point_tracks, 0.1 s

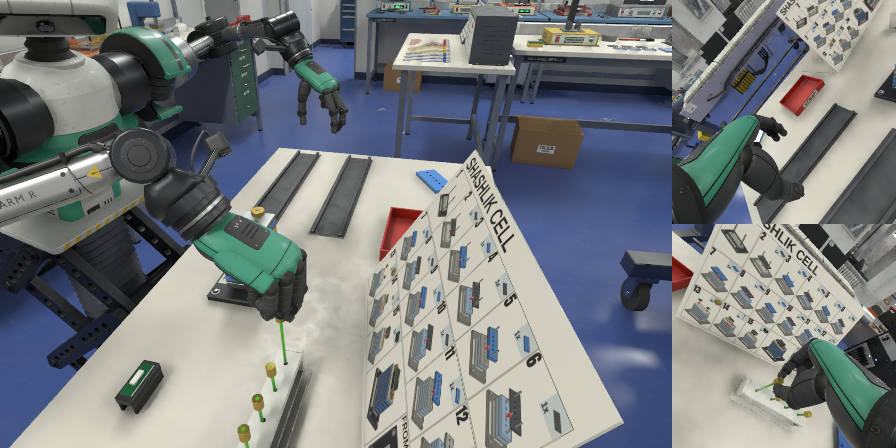R -67 103 474, 4 85 53, 97 9 -21, 1, tips 15 35 124, 16 58 126, 7 44 65, -10 42 57, -21 40 52. L -39 -235 936, 0 84 53, -84 -29 46, 77, tips 15 -1 124, 24 -93 126, 6 -93 125, -10 -40 66, -21 -39 60. Base. Camera 496, 0 -84 -54
0: (264.4, 223.8, 0.411)
1: (269.7, 308.9, 0.476)
2: (286.2, 311.2, 0.472)
3: (0.015, 0.035, 0.124)
4: (0.016, 0.058, 0.126)
5: (0.007, 0.044, 0.065)
6: (-0.010, 0.042, 0.057)
7: (-0.021, 0.040, 0.052)
10: (316.9, 67.9, 0.872)
11: (301.7, 118.7, 0.958)
12: (335.9, 125.8, 0.914)
13: (0.015, -0.001, 0.124)
14: (0.024, -0.093, 0.126)
15: (0.006, -0.093, 0.125)
16: (-0.010, -0.040, 0.066)
17: (-0.021, -0.039, 0.060)
base: (0.000, 0.000, 0.000)

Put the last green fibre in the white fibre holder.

0: (265.1, 227.9, 0.413)
1: (270.6, 312.0, 0.479)
2: (286.6, 314.3, 0.475)
3: (0.016, 0.043, 0.122)
4: (0.017, 0.050, 0.123)
6: (-0.010, 0.042, 0.058)
7: (-0.021, 0.040, 0.053)
10: (316.9, 67.9, 0.872)
11: (301.7, 118.7, 0.958)
12: (336.0, 125.8, 0.914)
15: (0.006, -0.092, 0.125)
